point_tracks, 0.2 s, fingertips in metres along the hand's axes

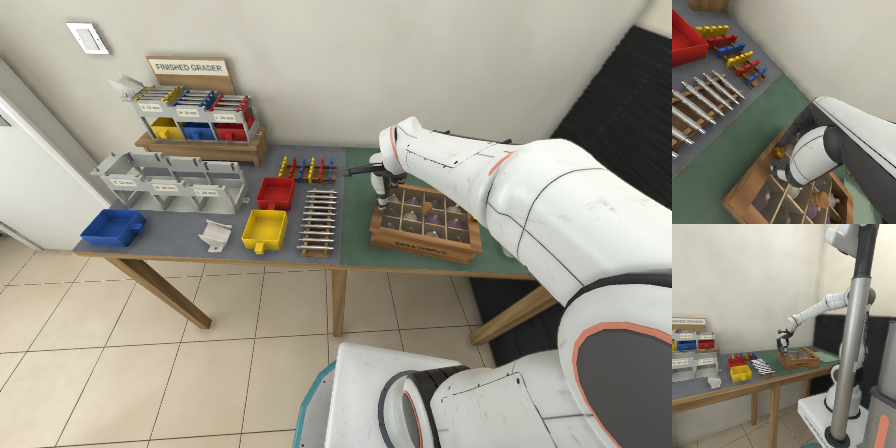R 133 -76 735, 12 64 76, -2 -76 65, 16, tips 22 40 176, 22 94 178, 9 62 106, -14 57 94, -30 56 85. Base. Camera 614, 0 -64 -77
0: (380.8, 164.2, 0.644)
1: (380.8, 201.7, 0.724)
2: (379.1, 193.2, 0.747)
3 thumb: (0.022, 0.040, 0.176)
4 index: (0.022, 0.094, 0.178)
5 middle: (0.009, 0.062, 0.106)
6 ring: (-0.014, 0.057, 0.094)
7 little: (-0.030, 0.056, 0.085)
base: (0.000, 0.000, 0.000)

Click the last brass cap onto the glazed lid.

0: (380.8, 164.2, 0.644)
1: (380.6, 201.2, 0.725)
2: (379.2, 193.7, 0.746)
3 thumb: (0.022, 0.042, 0.176)
4 index: (0.022, 0.090, 0.178)
5 middle: (0.009, 0.062, 0.105)
7 little: (-0.030, 0.056, 0.084)
